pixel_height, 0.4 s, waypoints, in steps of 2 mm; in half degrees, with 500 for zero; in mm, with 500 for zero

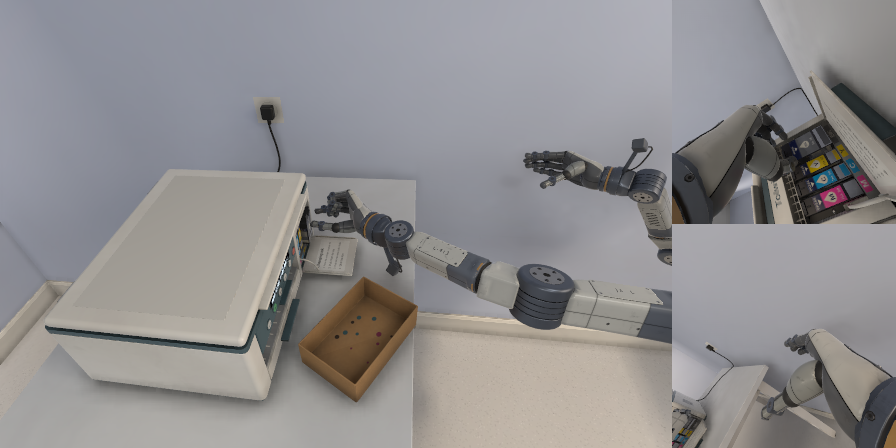R 457 580 833, -98 19 5, 4 -2 100, 96, tips 15 -12 123, 21 106 124, 4 106 125, -13 107 122, -28 104 102. L -80 589 708, -98 14 16, -16 0 -99, 17, tips 15 -24 124, 16 -69 125, 6 -44 74, -10 -40 66, -21 -39 59. Camera 1448, -4 65 76, 100 7 0

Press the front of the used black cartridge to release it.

L310217429500501500502t500502500i500498500m500500500r500500500l500500500
